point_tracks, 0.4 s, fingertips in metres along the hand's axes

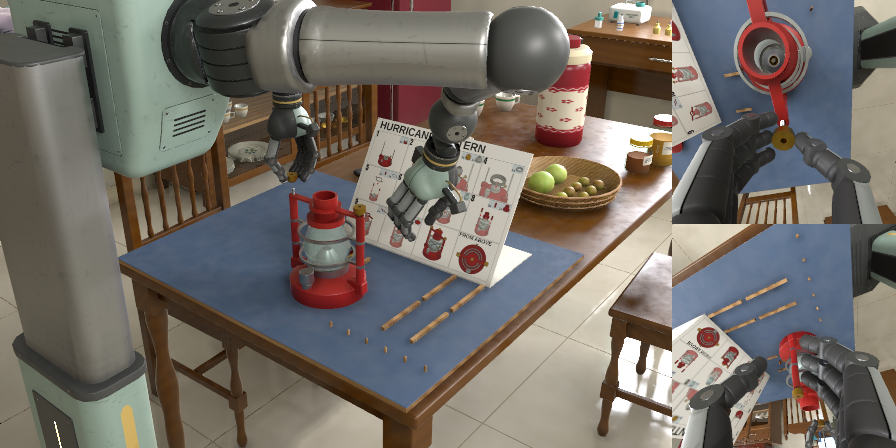R 147 -4 1347, -16 69 70, -87 24 -43, 36, tips 0 -28 145, 23 26 146, 0 26 147, -23 26 147. L -94 -108 1576, 3 90 44, -83 27 -49, 22, tips 0 20 145, 23 -16 146, 0 -19 147, -23 -16 146. Base. Camera 863, -3 -90 -44
0: (433.6, 171.2, 1.262)
1: (429.6, 216.9, 1.359)
2: (403.8, 224.2, 1.335)
3 thumb: (0.000, -0.028, 0.145)
4 index: (0.023, 0.026, 0.146)
5 middle: (0.000, 0.026, 0.147)
6 ring: (-0.023, 0.026, 0.147)
10: (287.2, 117.1, 1.523)
11: (281.7, 174.0, 1.566)
12: (298.7, 169.3, 1.587)
13 thumb: (0.000, 0.020, 0.145)
14 index: (0.023, -0.016, 0.146)
15 middle: (0.000, -0.019, 0.147)
16 ring: (-0.023, -0.016, 0.146)
base: (0.000, 0.000, 0.000)

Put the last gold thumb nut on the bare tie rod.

0: (433.8, 171.3, 1.263)
1: (429.9, 217.0, 1.359)
2: (403.8, 224.4, 1.335)
5 middle: (0.000, 0.027, 0.146)
6 ring: (-0.023, 0.026, 0.146)
10: (287.3, 121.4, 1.528)
11: (285.6, 177.2, 1.574)
12: (296.0, 174.2, 1.587)
13 thumb: (0.000, 0.015, 0.144)
14 index: (0.023, -0.014, 0.146)
15 middle: (0.000, -0.016, 0.146)
16 ring: (-0.023, -0.014, 0.146)
